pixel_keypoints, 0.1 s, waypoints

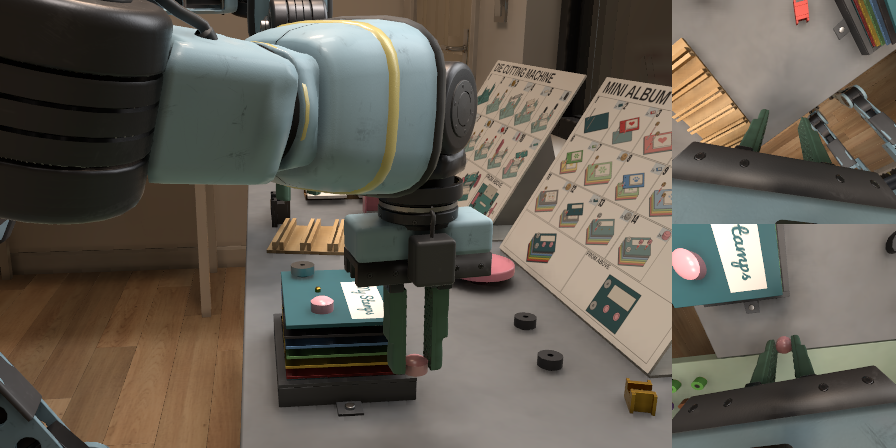R 67 110 608, 1 96 27, 98 -7 21, 21. L -50 -48 963, -1 96 27, -74 18 -65, 42. Base. Camera 348, 0 -96 -27

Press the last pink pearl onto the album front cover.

R567444518553650520575646515 L461310500444450500479440500 B500500500
